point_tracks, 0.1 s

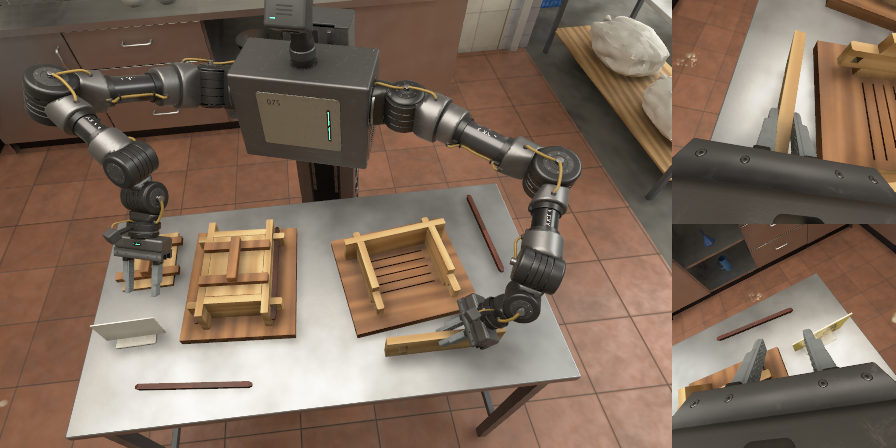R -433 145 967, -9 98 15, -99 -11 13, 53. L 253 265 1016, -64 51 57, -11 -79 60, 18. Base. Camera 1849, -3 -60 -80
0: (142.8, 235.2, 0.949)
1: (156.6, 289.8, 0.962)
2: (126.5, 285.5, 0.972)
10: (485.6, 315.8, 0.948)
11: (440.6, 328.2, 1.028)
12: (444.7, 343.5, 1.005)
base: (0.000, 0.000, 0.000)

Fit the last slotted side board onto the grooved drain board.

0: (142.8, 235.1, 0.949)
1: (156.6, 289.8, 0.962)
2: (126.4, 285.5, 0.972)
10: (485.5, 315.7, 0.949)
11: (441.6, 331.7, 1.023)
12: (443.7, 339.8, 1.011)
